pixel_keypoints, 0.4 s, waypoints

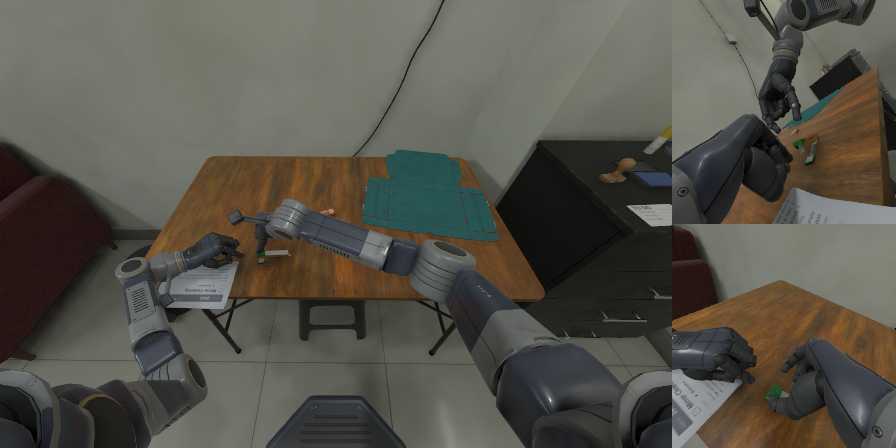R -219 52 687, -41 69 60, -26 -72 65, 24, tips 15 20 125, 15 74 125, 6 43 74, -10 40 66, -21 39 60. L -278 91 710, 60 21 77, -60 76 26, 0, tips 21 -44 80, 17 -47 124, 6 -44 74, -10 -40 67, -22 -39 60. Base. Head 0 48. Camera 639, 0 -67 -75

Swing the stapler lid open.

R434496545424545546423531536t500500500i500500500m500500500r500500500l499500499 L383543551419554543423546543t500500500i500499500m500500501r500501500l499500501 B500500500 E499500
